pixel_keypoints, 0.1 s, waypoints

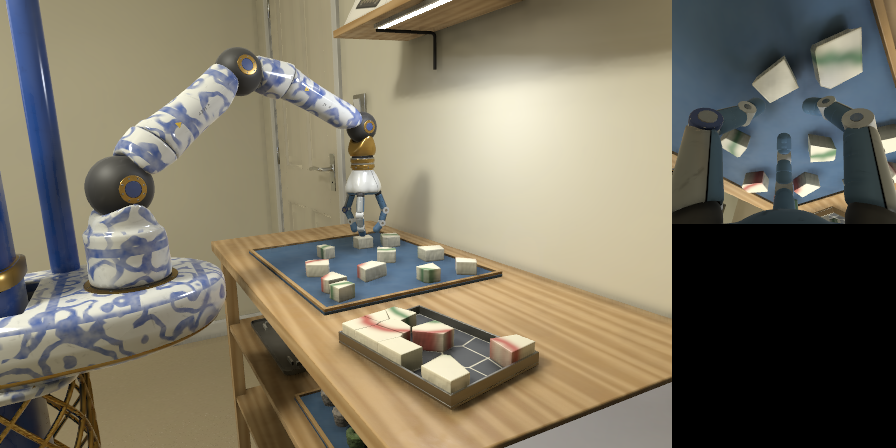R 72 11 1193, 4 98 19, 73 10 -68, 46, tips 0 -31 147, 27 16 147, -27 16 146. Base. Camera 310, -4 -98 -19

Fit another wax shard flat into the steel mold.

R525435527517502526536505529t500500500i500500500m500500500 B501500500
